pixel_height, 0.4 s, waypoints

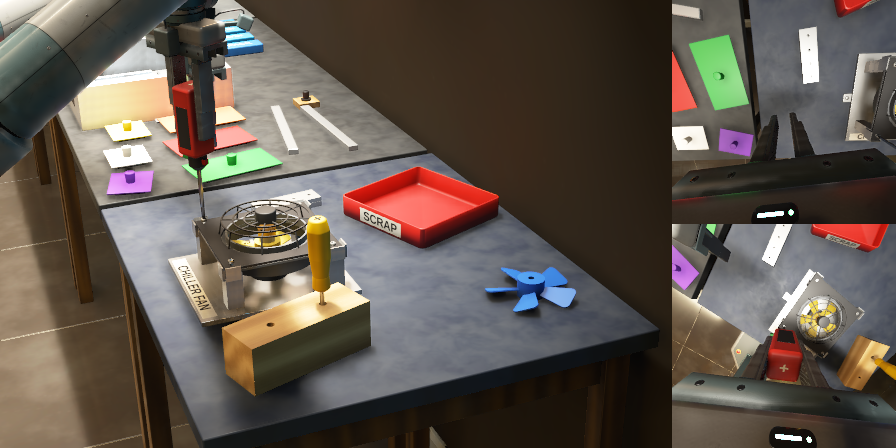R -229 546 1527, 0 100 0, 73 0 -68, 42. L -246 648 1756, 0 100 0, 46 0 -89, 22. Base. Camera 777, -1 42 91, 100 3 0

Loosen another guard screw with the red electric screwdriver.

R194133221500501501490 L205137129 B500500500
